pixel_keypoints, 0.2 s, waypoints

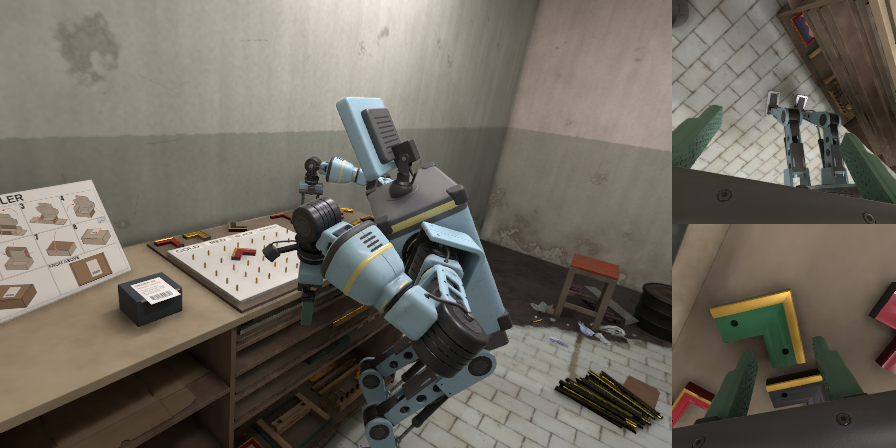R -127 -78 1875, -11 93 34, 99 6 13, 52. L -59 160 852, -11 81 57, 2 -57 82, 110. Base. Camera 1486, 11 -94 -34

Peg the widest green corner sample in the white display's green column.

R475445503465479503480481503 L476545500 B500500500
